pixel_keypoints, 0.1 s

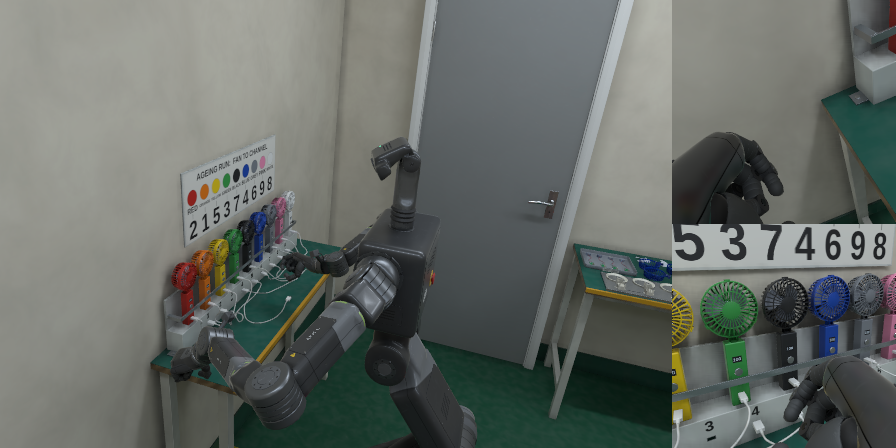R -196 181 1789, -78 60 15, -39 -66 64, 9, tips 17 30 106, 18 64 108, 6 43 74, -10 40 66, -21 39 59. L -384 411 1336, 1 79 62, 96 16 -21, 12, tips 18 -28 107, 17 -66 108, 6 -44 74, -10 -40 66, -22 -39 60. Base. Camera 1023, 7 -92 -38

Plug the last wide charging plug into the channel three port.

R471543501447575503445570499t500500500i500500500m499500500r500500500l501500499 L350681501364725501354721501t500500500i500500500m500500500r500500500l500500499 B500467500
